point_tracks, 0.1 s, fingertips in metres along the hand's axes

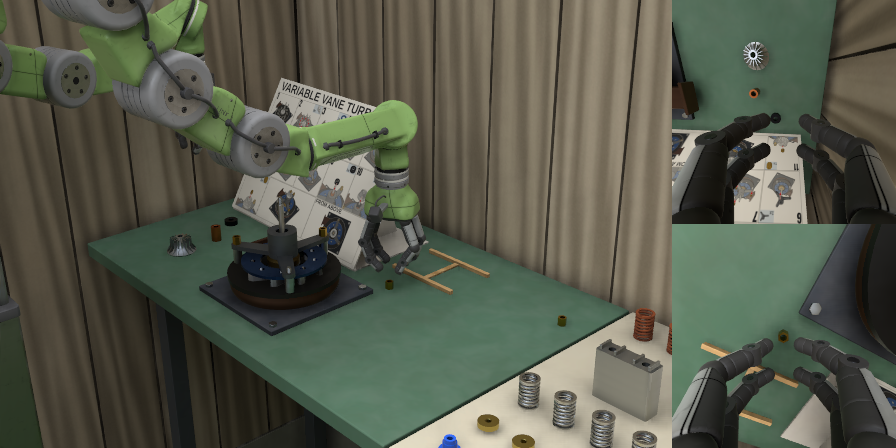R 101 67 1673, 3 92 40, -93 -12 35, 21, tips 18 -19 147, 18 19 147, -18 18 147, -18 -19 147. L -279 -164 1880, 3 92 40, -64 -29 71, 29, tips 19 23 147, 18 -22 147, -18 -23 146, -18 23 147. Base. Camera 773, -3 -92 -40
0: (390.8, 198.2, 1.625)
1: (402.2, 261.9, 1.666)
2: (380.4, 258.8, 1.680)
3 thumb: (0.018, -0.019, 0.147)
4 index: (0.018, 0.019, 0.147)
5 middle: (-0.018, 0.018, 0.147)
6 ring: (-0.018, -0.019, 0.147)
10: (191.1, 83.5, 1.832)
11: (190.2, 138.9, 1.897)
12: (203.3, 144.5, 1.862)
13 thumb: (0.019, 0.023, 0.147)
14 index: (0.018, -0.022, 0.147)
15 middle: (-0.018, -0.023, 0.146)
16 ring: (-0.018, 0.023, 0.147)
base: (0.000, 0.000, 0.000)

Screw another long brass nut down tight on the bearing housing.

0: (391.7, 198.2, 1.627)
1: (403.0, 261.8, 1.667)
2: (381.2, 258.7, 1.682)
4 index: (0.018, 0.018, 0.147)
10: (192.2, 83.8, 1.834)
11: (191.4, 139.2, 1.899)
12: (204.3, 144.7, 1.864)
14 index: (0.018, -0.023, 0.147)
16 ring: (-0.018, 0.023, 0.146)
